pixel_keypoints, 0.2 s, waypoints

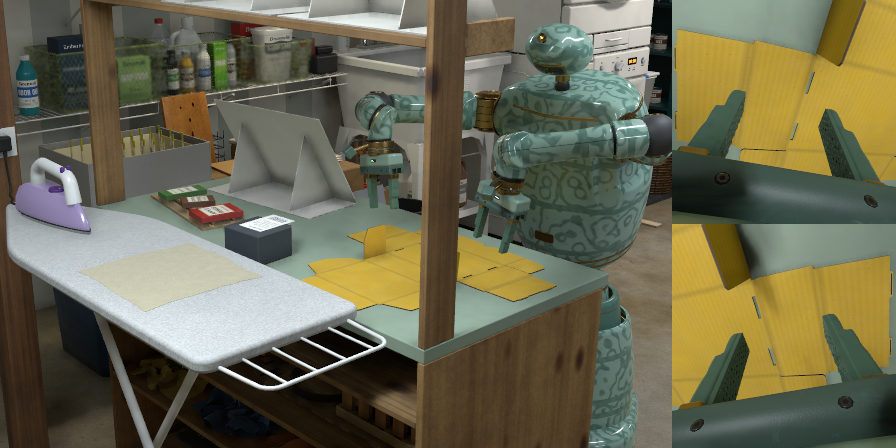R 117 -50 2371, 7 99 11, -61 -5 79, 65. L 336 34 2111, -18 89 42, -63 -44 64, 65. Base. Camera 1614, 0 -95 -31

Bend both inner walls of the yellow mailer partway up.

R540403518555477521529470524 L684466497658529498691555493 B500500500
